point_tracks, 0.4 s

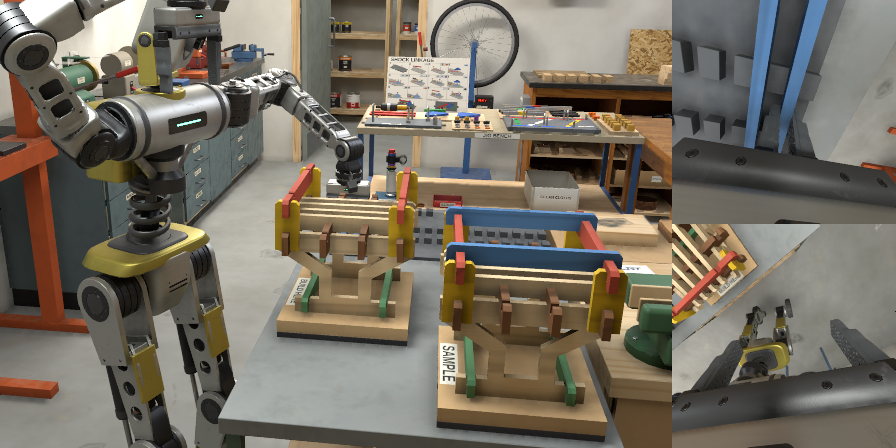R -243 -239 1220, -1 95 32, -50 28 -82, 110. L 32 4 1945, -1 95 32, -99 -6 13, 11. Base. Camera 661, 1 -95 -32
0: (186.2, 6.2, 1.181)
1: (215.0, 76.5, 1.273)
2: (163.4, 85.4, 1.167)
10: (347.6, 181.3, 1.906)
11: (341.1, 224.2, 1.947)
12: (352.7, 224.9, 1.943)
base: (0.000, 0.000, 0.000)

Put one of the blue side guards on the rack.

10: (347.9, 161.6, 1.863)
11: (343.3, 206.1, 1.903)
12: (351.1, 206.3, 1.902)
